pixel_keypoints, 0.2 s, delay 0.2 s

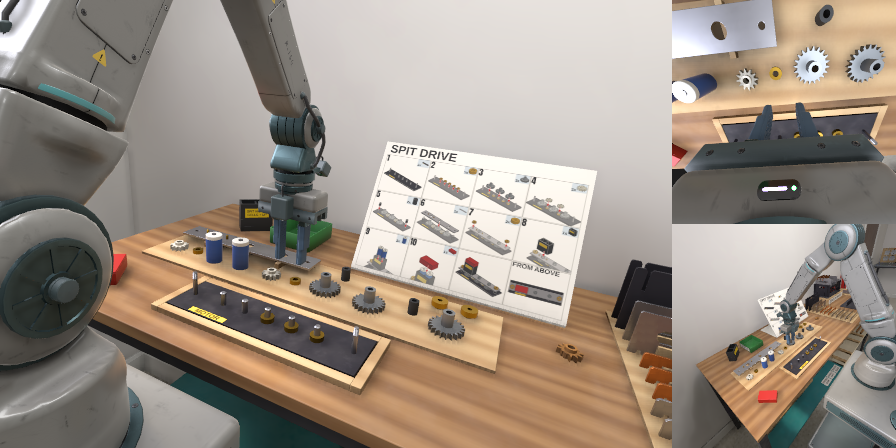R -81 54 709, -8 94 32, 90 21 -39, 33. Base. Camera 1220, 9 -94 -32

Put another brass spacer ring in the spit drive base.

R464456567449541564473552565 B500500500
